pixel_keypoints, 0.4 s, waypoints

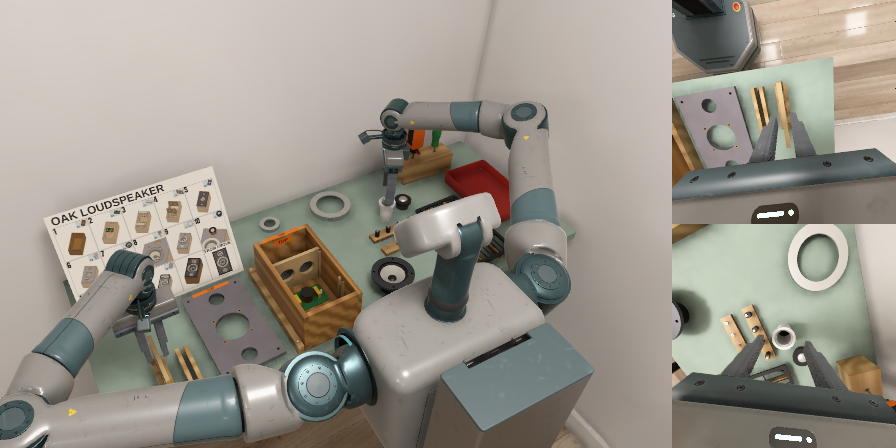R 154 -97 1708, -2 74 67, -1 -67 74, 75. L -390 278 1259, -2 74 67, -86 33 -38, 24. Base. Camera 1990, 2 -74 -68

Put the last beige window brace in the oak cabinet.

R554400500 L314655521315711520334698520
